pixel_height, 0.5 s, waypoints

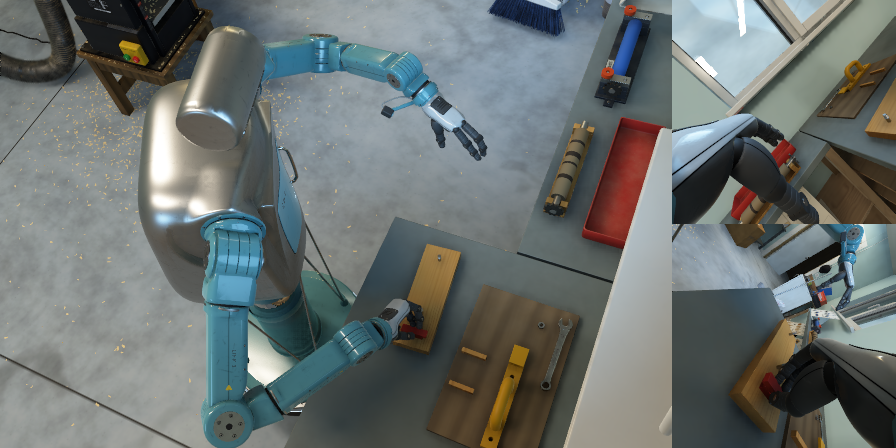R -64 1428 590, 40 92 -5, 39 -12 91, 10, tips 15 34 124, 21 60 125, 5 59 125. L 77 1302 977, 27 93 -26, -68 38 63, 96, tips 15 12 123, 21 -106 124, 4 -106 125. Base. Camera 1473, -14 84 52, 99 16 0

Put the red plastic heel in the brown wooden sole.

R411329041500500500508t500494500i500506500m500506500 Lm500500500 B500500500
